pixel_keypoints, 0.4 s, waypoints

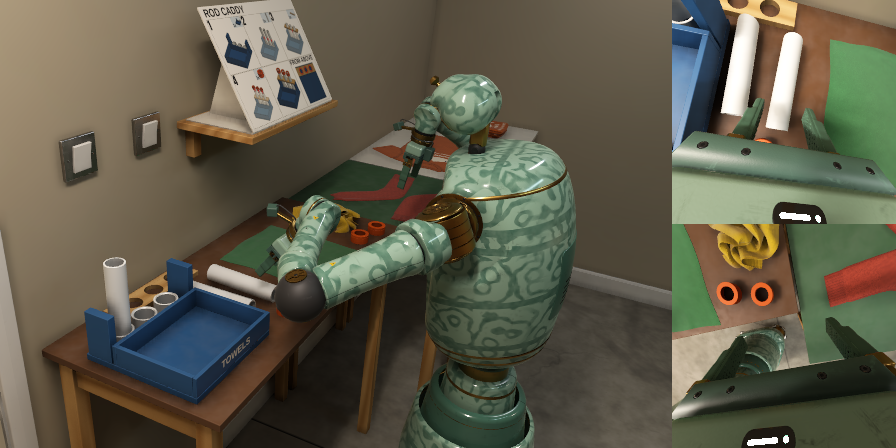R 214 -135 1829, -25 85 47, 42 -35 84, 110. L -159 98 1460, -60 55 58, 47 -33 81, 54. Base. Camera 805, 7 -91 -42

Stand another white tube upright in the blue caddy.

R583376500 L444535524425566521408583526 B500500500
